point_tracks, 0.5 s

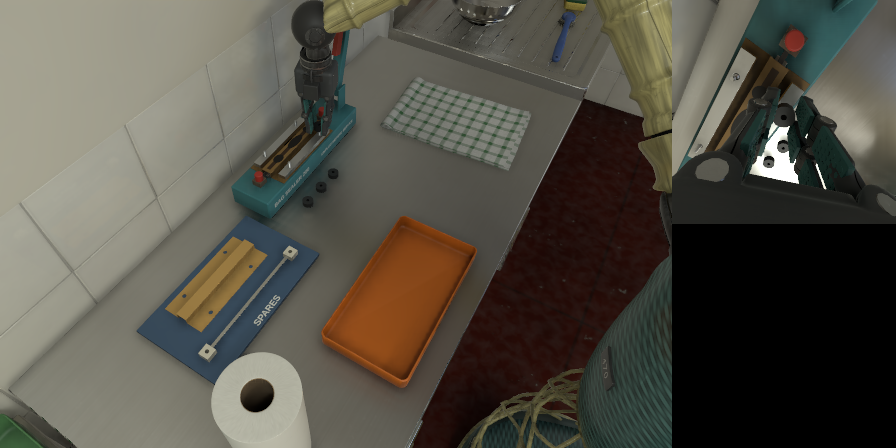R -39 -230 1110, 1 62 78, 97 18 -15, 21. Base. Camera 832, -1 -62 -78
0: (315.6, 74.6, 1.016)
1: (308.8, 119.0, 1.113)
2: (326.6, 121.7, 1.107)
base: (0.000, 0.000, 0.000)

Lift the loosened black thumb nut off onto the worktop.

0: (339.0, 77.4, 0.997)
1: (336.6, 119.4, 1.100)
2: (342.0, 128.7, 1.080)
